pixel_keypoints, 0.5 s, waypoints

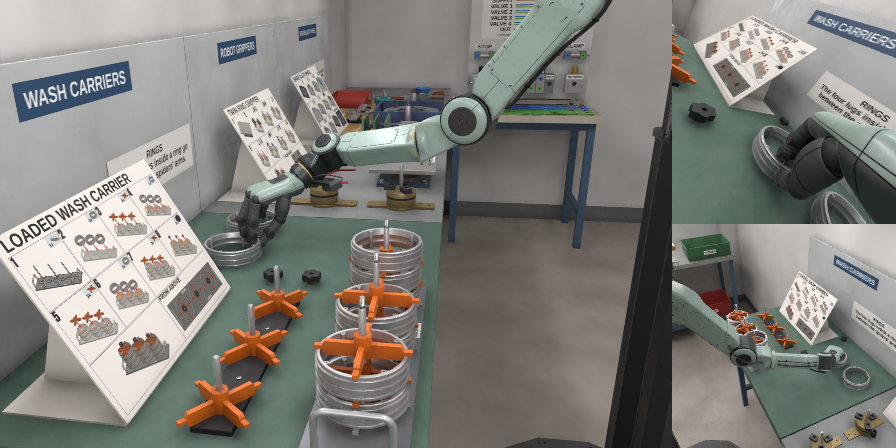R -178 34 1390, -29 94 20, -86 -16 -48, 3, tips 20 46 148, 31 67 151, 9 69 150, -14 49 71. Base. Camera 543, -2 -94 -35

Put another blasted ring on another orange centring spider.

R439417473427495472420493475t502521492i497486494m498488494r500501497 B500500500
